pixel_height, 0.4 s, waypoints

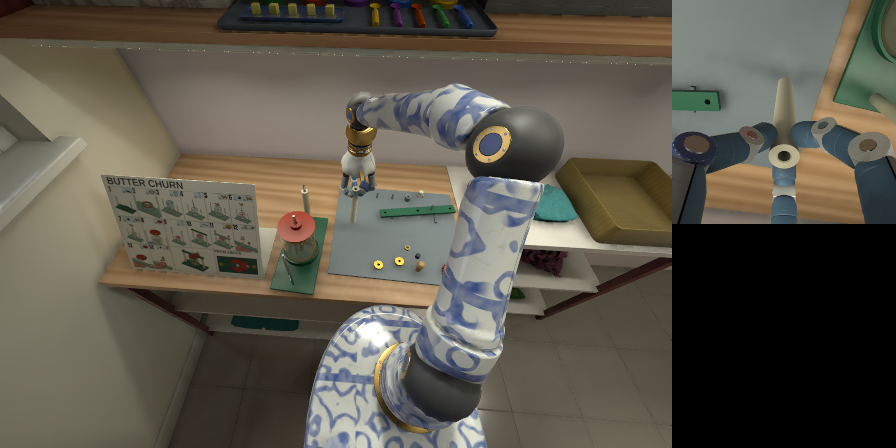R 58 553 516, 0 100 0, -91 0 41, 13, tips 0 -14 145, 13 7 145, -13 8 145. Base. Camera 737, 0 81 58, 100 0 0

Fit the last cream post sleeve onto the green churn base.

R330196267500489500487t500518490i476489485m524486483
